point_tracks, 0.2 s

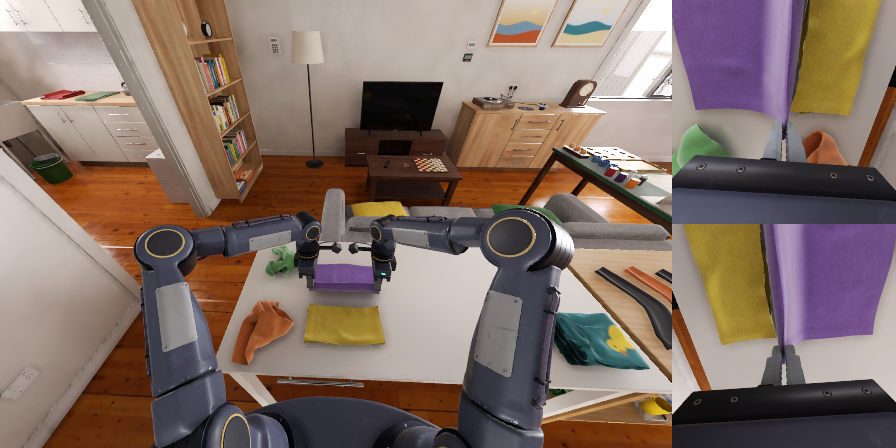R 137 199 742, 0 83 56, 5 -56 83, 5. L -84 192 749, -1 83 56, -4 56 -83, 5. Base. Camera 1595, 0 -75 -66
0: (380.6, 255.9, 0.675)
1: (376.7, 286.0, 0.731)
2: (375.9, 280.0, 0.752)
10: (307.7, 253.3, 0.683)
11: (309.4, 283.4, 0.739)
12: (310.4, 277.6, 0.760)
base: (0.000, 0.000, 0.000)

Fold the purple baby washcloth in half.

0: (379.7, 250.9, 0.698)
1: (376.4, 281.9, 0.747)
2: (375.5, 276.2, 0.771)
10: (309.2, 248.7, 0.705)
11: (310.2, 279.6, 0.755)
12: (311.3, 274.1, 0.777)
